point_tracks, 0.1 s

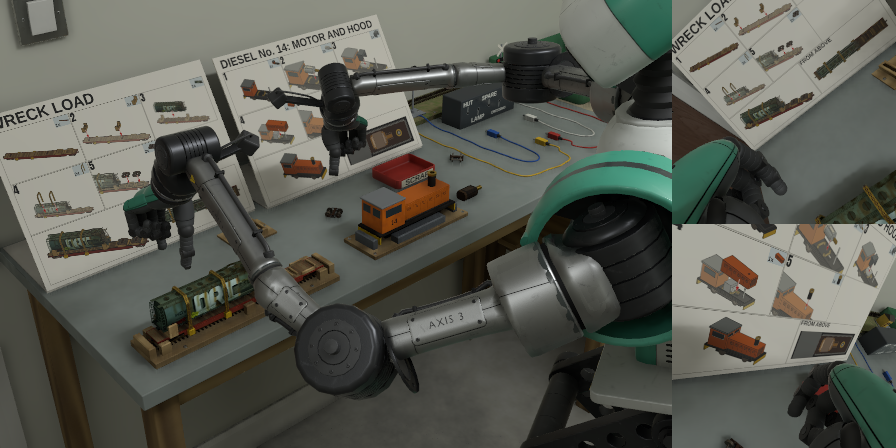R 0 -103 1563, 2 86 50, 10 -50 86, 25, tips 16 19 107, 17 74 108, 6 44 74, -10 40 66, -22 39 60. L -233 37 1220, 2 87 49, 64 36 -67, 33, tips 15 -13 124, 15 -79 125, 6 -43 74, -10 -40 66, -22 -40 59. Base. Camera 786, -2 -87 -50
0: (333.6, 105.4, 1.503)
1: (334.0, 172.0, 1.544)
2: (336.4, 161.2, 1.582)
3: (0.016, 0.019, 0.107)
4: (0.017, 0.074, 0.108)
5: (0.006, 0.044, 0.074)
6: (-0.010, 0.040, 0.066)
7: (-0.022, 0.039, 0.060)
10: (161.9, 173.5, 1.161)
11: (182.0, 256.1, 1.202)
12: (162.9, 242.1, 1.237)
13: (0.015, -0.013, 0.124)
14: (0.015, -0.079, 0.125)
15: (0.006, -0.043, 0.074)
16: (-0.010, -0.040, 0.066)
17: (-0.022, -0.040, 0.059)
base: (0.000, 0.000, 0.000)

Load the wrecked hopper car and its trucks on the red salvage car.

0: (329.9, 125.7, 1.529)
1: (329.4, 190.7, 1.570)
2: (334.3, 179.6, 1.608)
3: (0.016, 0.020, 0.106)
4: (0.016, 0.074, 0.108)
5: (0.006, 0.043, 0.074)
7: (-0.021, 0.039, 0.060)
10: (161.8, 173.7, 1.161)
11: (181.9, 256.3, 1.202)
12: (162.9, 242.3, 1.238)
15: (0.007, -0.043, 0.074)
16: (-0.010, -0.040, 0.065)
